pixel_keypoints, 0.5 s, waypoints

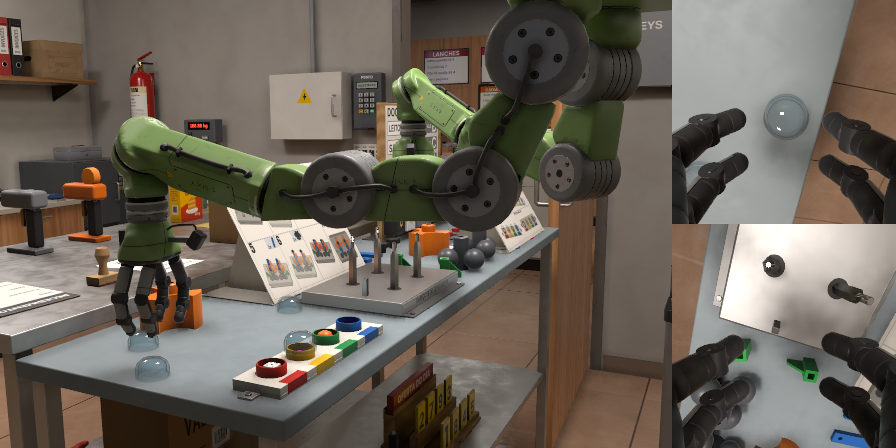R 176 -49 1597, 2 99 15, -99 -1 15, 53, tips 18 -35 147, 18 35 147, -18 35 146, -18 -35 146. L -268 142 1043, 3 99 15, -33 15 -93, 53, tips 18 34 147, 18 -35 147, -18 -35 147, -18 35 147. Base. Camera 1241, -2 -99 -15

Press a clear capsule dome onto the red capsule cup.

R576388500594467499559466500t500499500i500500500m500500500r500500500 L311540502300670500330648504t500500500i500500500m500500500r500500500 B500500500
